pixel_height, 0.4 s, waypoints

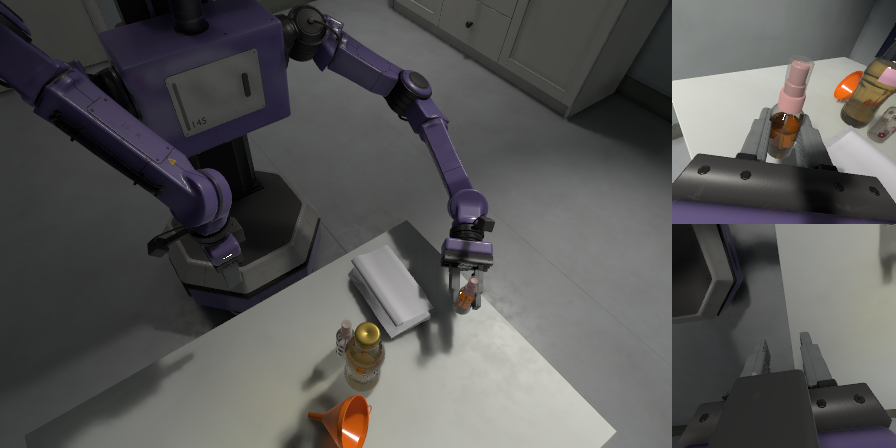R -203 684 423, 0 100 0, 59 0 -81, 40. L 256 753 397, -14 24 -96, -99 1 15, 32. Camera 845, 0 79 62, 100 0 0

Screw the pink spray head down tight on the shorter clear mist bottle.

R226270161500500500500 L463315043500499500490
